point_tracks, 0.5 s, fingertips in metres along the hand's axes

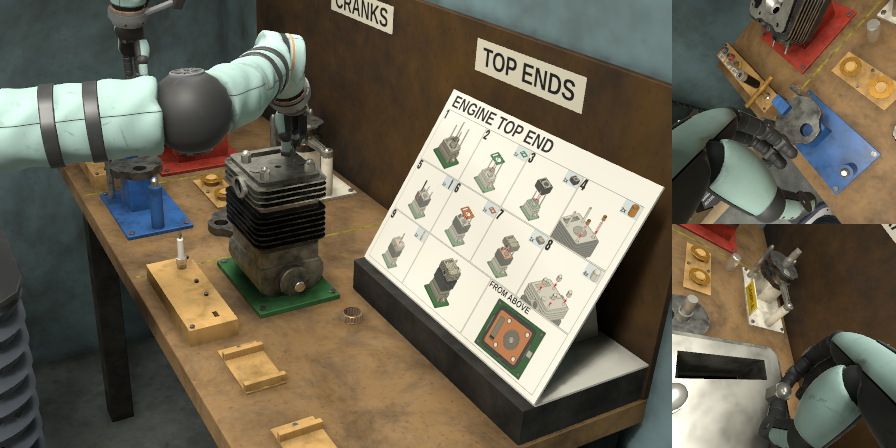R -70 -111 1330, -1 91 42, 27 -40 88, 3, tips 14 27 90, 15 50 91, 6 36 60. L -337 -236 1446, 17 98 6, 43 -2 -90, 32, tips 13 -16 105, 20 -61 105, 5 -62 105. Base. Camera 1477, 2 -90 -44
0: (290.7, 80.2, 1.280)
1: (289.0, 156.1, 1.320)
2: (293.5, 151.4, 1.341)
3 thumb: (0.014, 0.027, 0.090)
4 index: (0.015, 0.050, 0.091)
5 middle: (0.006, 0.036, 0.060)
10: (128.1, 18.1, 1.438)
11: (144.0, 84.7, 1.422)
12: (137.5, 89.7, 1.469)
13 thumb: (0.013, -0.016, 0.105)
14 index: (0.020, -0.061, 0.105)
15 middle: (0.005, -0.062, 0.105)
base: (0.000, 0.000, 0.000)

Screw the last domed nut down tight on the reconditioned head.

0: (290.0, 80.4, 1.276)
1: (284.1, 154.2, 1.326)
2: (296.5, 153.5, 1.330)
3 thumb: (0.016, 0.038, 0.085)
4 index: (0.018, 0.037, 0.085)
5 middle: (0.006, 0.036, 0.057)
10: (127.9, 18.2, 1.439)
11: (143.9, 84.7, 1.423)
12: (137.4, 89.7, 1.470)
13 thumb: (0.012, -0.016, 0.105)
14 index: (0.020, -0.061, 0.106)
base: (0.000, 0.000, -0.001)
